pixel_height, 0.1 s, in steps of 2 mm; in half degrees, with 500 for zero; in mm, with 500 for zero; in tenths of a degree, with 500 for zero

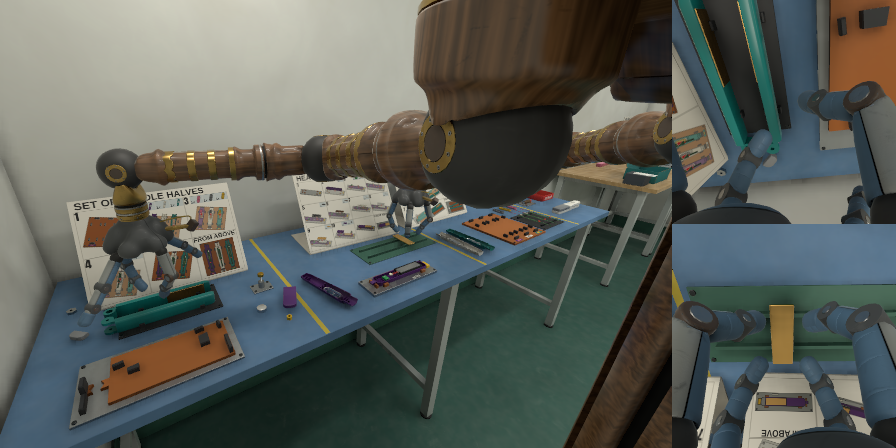R 283 468 1068, 0 100 0, -97 0 23, 59, tips 0 -39 179, 39 0 179, 0 39 179, -40 0 179. L -428 424 602, 0 100 0, 93 0 -36, 47, tips 0 34 179, 146 0 157, 0 -33 179, -144 0 159. Base. Camera 1339, 1 39 92, 100 -2 0

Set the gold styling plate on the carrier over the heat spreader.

R407229434500500500500i500500500m500500500r500500500 L152287457500500500501t500500499i500500500m500500500r498500498 B500500500
